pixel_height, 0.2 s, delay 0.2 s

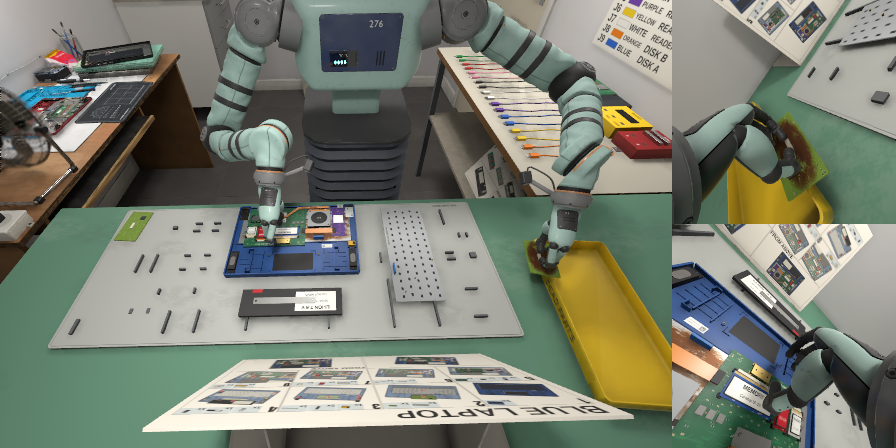R -140 537 466, 0 100 -3, -13 -3 -99, 25, tips 13 13 91, 14 65 92, 5 36 62. L 411 532 390, -1 100 -3, 24 4 97, 6, tips 14 -25 91, 15 -51 92, 6 -37 56. Base. Camera 581, -1 73 68, 100 1 0

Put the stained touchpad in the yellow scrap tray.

R276234044500500500501t500500500i499499500m500500499 L580259048500483500494t500497498i501504498m500500500
